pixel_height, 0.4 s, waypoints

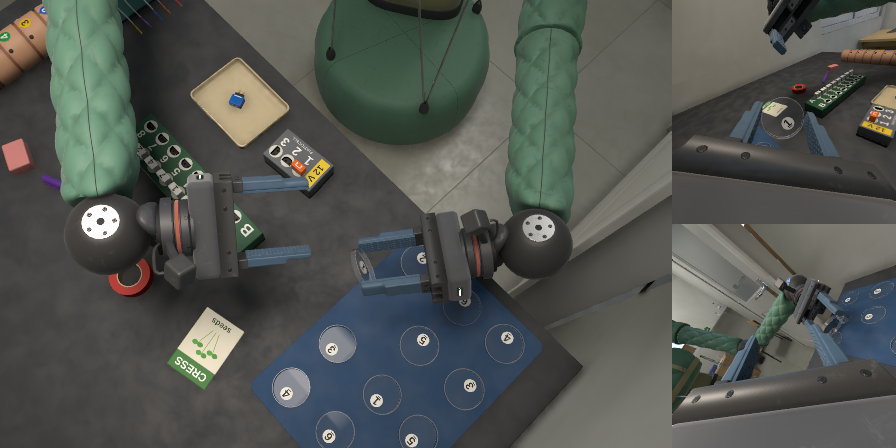R -44 639 213, 98 17 14, 1 60 -80, 72. L 43 733 181, -98 15 -9, -3 39 92, 58. Camera 881, 0 95 31, 100 0 0

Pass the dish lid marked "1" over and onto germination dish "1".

R308230243517519490500 L370248187492500535497
